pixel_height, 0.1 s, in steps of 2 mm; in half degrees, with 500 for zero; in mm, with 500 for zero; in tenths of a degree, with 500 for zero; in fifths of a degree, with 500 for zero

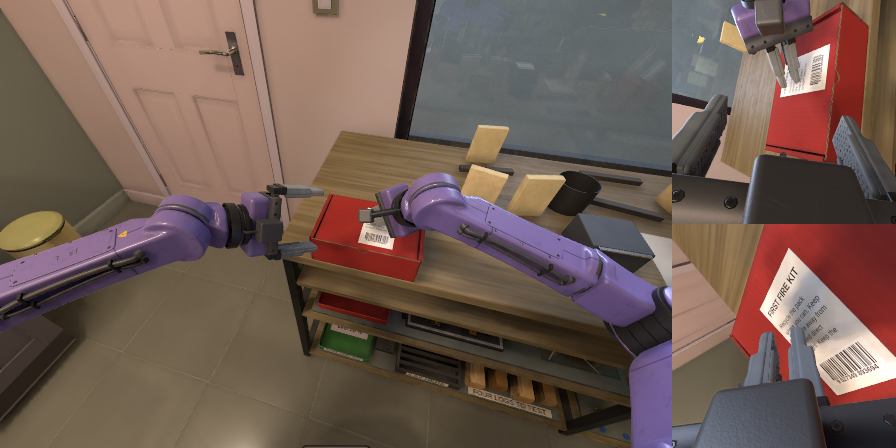R 90 452 461, -32 73 60, 34 68 -64, 13. L -45 365 363, 80 38 46, -13 87 -48, 94. Base. Head 0 46. Camera 1338, 0 72 69, 100 0 0

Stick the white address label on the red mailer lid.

R384218442500500500500 L310219487500500500500 E500500
